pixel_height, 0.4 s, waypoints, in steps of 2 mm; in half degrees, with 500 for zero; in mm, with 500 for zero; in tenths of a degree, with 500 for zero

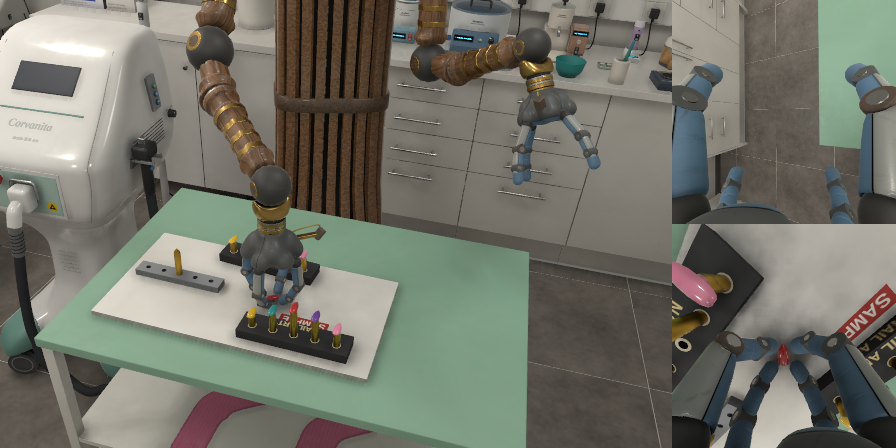R -102 901 1066, 0 100 0, -39 0 -92, 30, tips 0 -25 178, 25 0 179, 0 25 179, -25 0 179. L 530 643 1232, 25 82 -52, -91 2 -40, 195, tips 0 110 179, 110 0 179, 0 -110 179, -110 0 179. Base. Camera 1721, 2 55 83, 100 -4 0

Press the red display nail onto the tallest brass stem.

R271294409500500500492t500504500i496500500m499496500r505500500 L556168540m500500500 B500500500
